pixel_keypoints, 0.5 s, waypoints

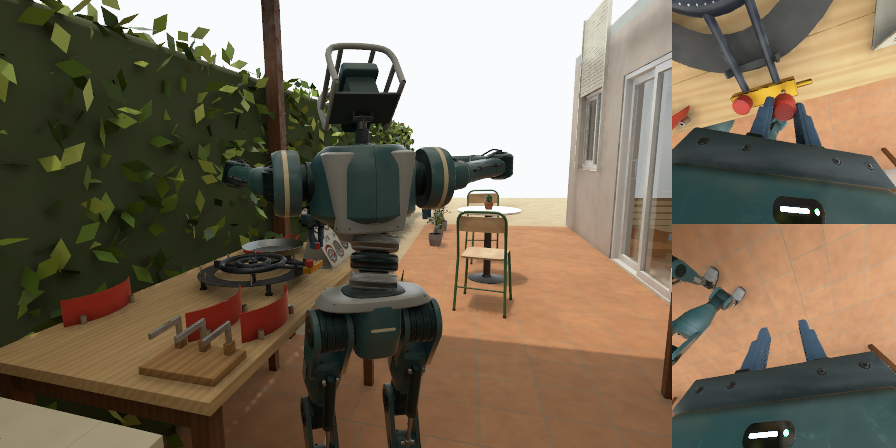R 363 -35 1614, 3 99 15, 45 -15 88, 40. L -74 79 1536, 2 99 15, 75 -12 65, 29. Base. Camera 471, -3 -99 -16

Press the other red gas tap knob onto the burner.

R589441500 L479495502482541496478542508 B500500500
